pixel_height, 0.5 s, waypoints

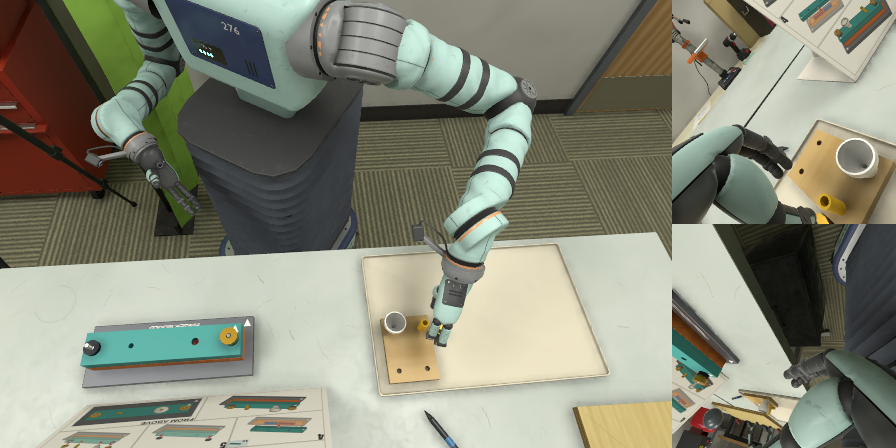R -289 659 431, 56 -25 -79, 42 91 1, 81, tips 13 -10 103, 18 89 104, 3 90 105. L 193 694 207, -1 100 0, 18 0 98, 41, tips 13 -13 105, 18 -66 105, 3 -67 105. Base. Camera 792, 3 87 50, 100 -3 0

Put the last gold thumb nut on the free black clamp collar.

R175196133 L445323067500471500501t500500500m500500500 B500500500
